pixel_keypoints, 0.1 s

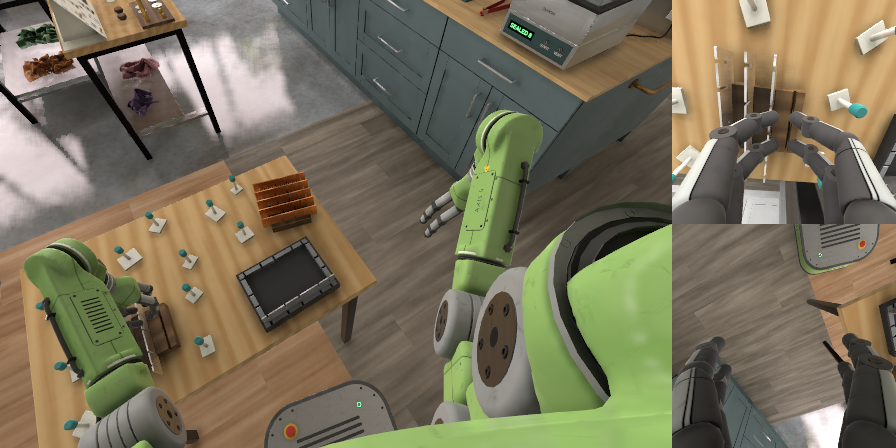R 277 -4 736, 0 54 84, -99 11 -8, 126, tips 18 -74 147, 18 74 147, -18 74 147, -18 -74 147. L -452 206 752, 1 53 85, 80 -51 31, 11, tips 18 13 146, 18 -13 146, -18 -13 147, -18 13 146. Base. Camera 1592, 0 -54 -84

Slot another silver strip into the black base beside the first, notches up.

R639446500 L268606506304629503294636507t500499500i500500500m500500500r500500500 B500500500
